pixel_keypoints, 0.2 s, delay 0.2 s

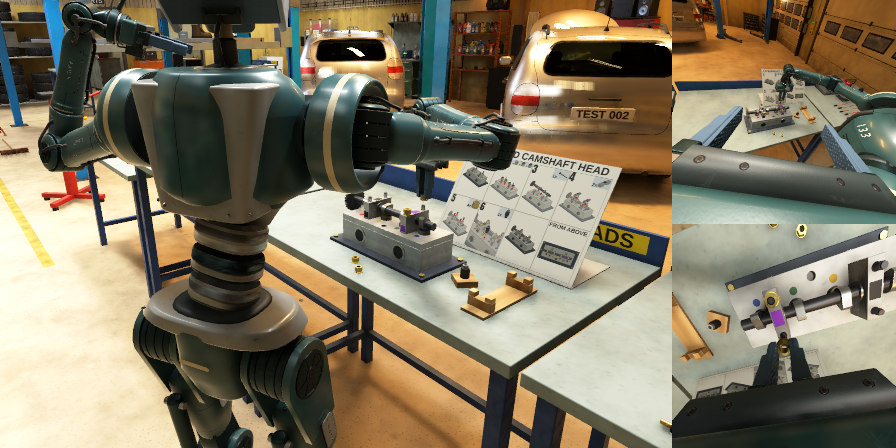R 225 -79 1288, 1 93 36, -57 -28 77, 16. L -329 -380 1094, 94 23 26, 17 34 -92, 110. Base. Camera 554, -1 -94 -35

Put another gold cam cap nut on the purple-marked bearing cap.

R589386502591457504583454498
